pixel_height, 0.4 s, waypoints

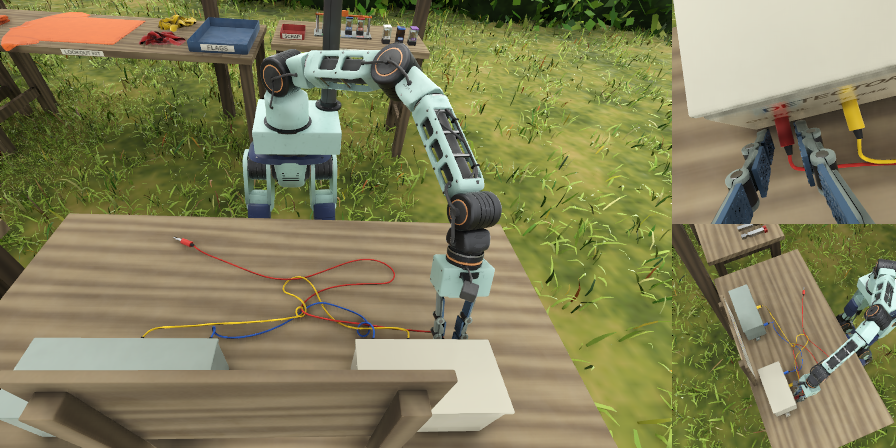R 268 628 296, 2 91 -42, -100 0 -4, 27. Base. Camera 697, 4 71 70, 100 -6 0

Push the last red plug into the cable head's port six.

R424312109499526500500 B500500500
